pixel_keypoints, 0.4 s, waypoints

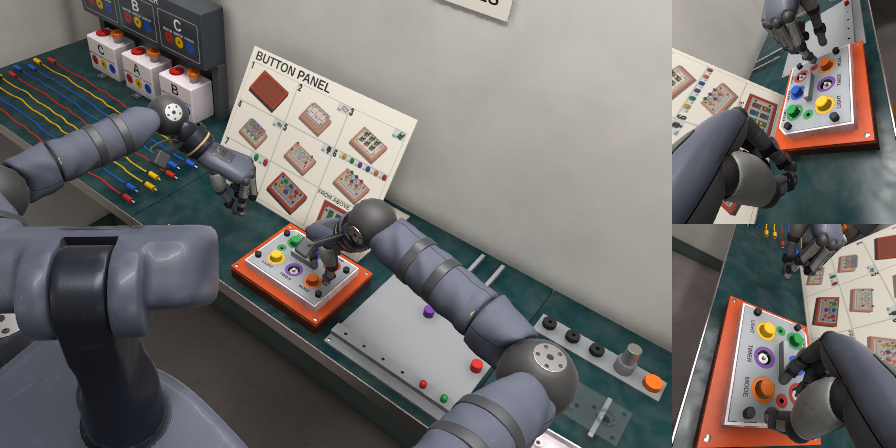R -27 82 1102, -8 74 67, -49 -62 62, 16, tips 15 25 125, 15 69 126, 7 43 74, -10 41 66, -22 39 60. L -186 -28 1202, 7 77 64, -98 -6 18, 0, tips 14 -40 124, 18 -50 125, 6 -43 70, -10 -41 61, -21 -40 56. Camera 1724, 6 -75 -66

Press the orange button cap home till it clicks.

R537516468531600471524583470t500500500i500499499m500500500r500500499l500500500 L431436456431512459442513461t501495499i500499500m500500499r500500500l500500499
